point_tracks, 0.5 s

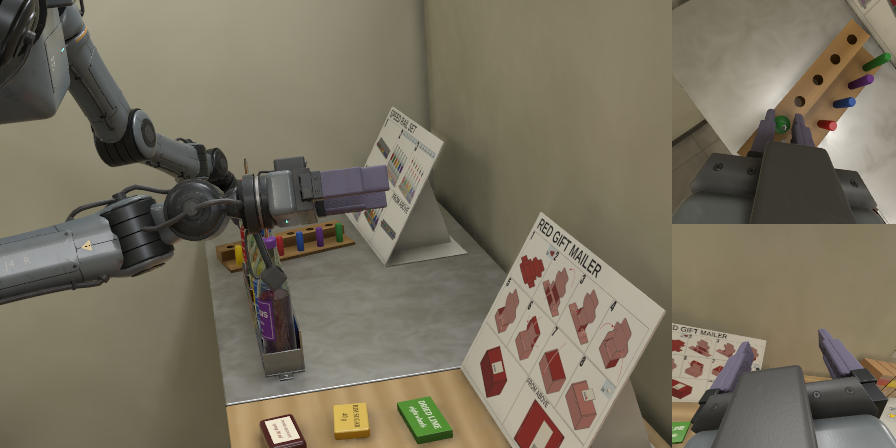R 47 -41 1121, 99 -13 0, -2 -16 -99, 94. L -202 5 2278, 38 64 67, 81 12 -58, 26. Base. Camera 788, -9 -94 -32
0: (272.4, 200.3, 1.122)
1: (374.7, 196.3, 1.178)
2: (376.5, 177.0, 1.065)
10: (225.7, 191.1, 2.198)
11: (256.4, 226.3, 2.265)
12: (241.5, 223.9, 2.291)
base: (0.000, 0.000, 0.000)

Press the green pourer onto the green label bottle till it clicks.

0: (272.5, 200.3, 1.122)
1: (374.8, 196.3, 1.178)
2: (376.5, 177.0, 1.065)
10: (226.0, 193.2, 2.200)
11: (252.4, 227.6, 2.274)
12: (246.0, 226.5, 2.285)
